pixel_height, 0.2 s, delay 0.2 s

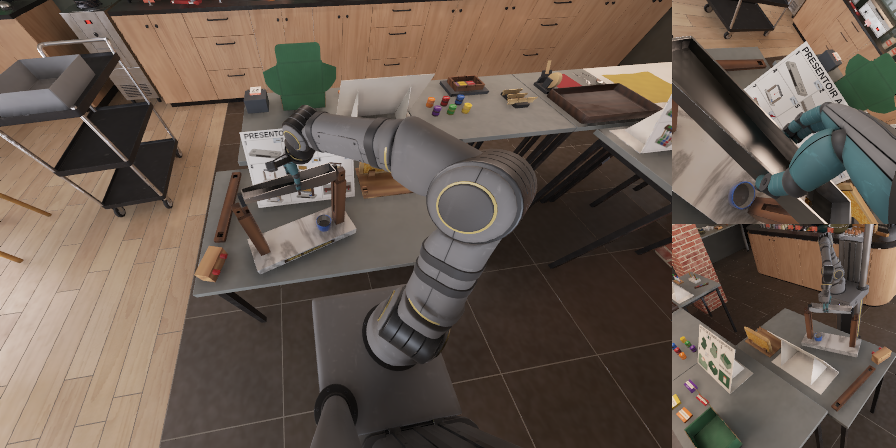R -114 454 439, 2 99 -14, -45 14 88, 43, tips 13 11 105, 17 66 105, 4 67 105. Base. Camera 771, 0 84 55, 100 0 0

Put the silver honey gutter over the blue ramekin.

R294185296498500501486t501519497i500488498m499492498 B500500500
